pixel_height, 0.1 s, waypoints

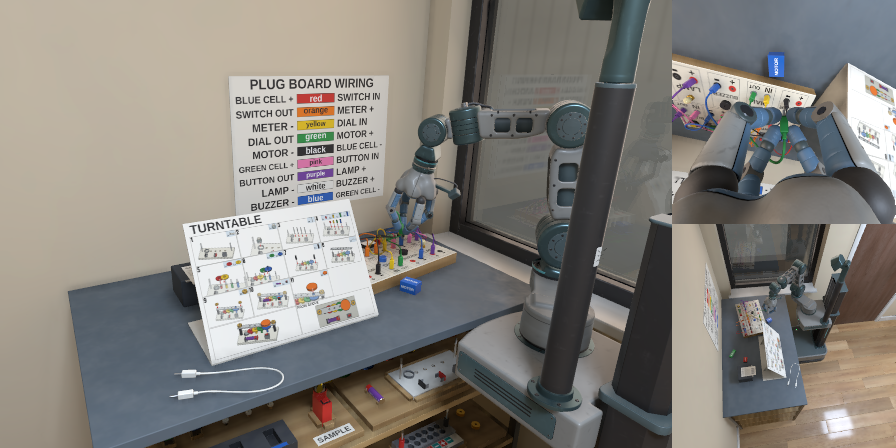R 189 417 1200, -20 97 14, -97 -17 -18, 17, tips 0 -18 158, 18 0 158, 0 18 158, -17 0 157. Base. Camera 610, 1 33 94, 100 -2 0

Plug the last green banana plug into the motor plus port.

R374255101511499520485i500500500m500483492r516500492 B500500500
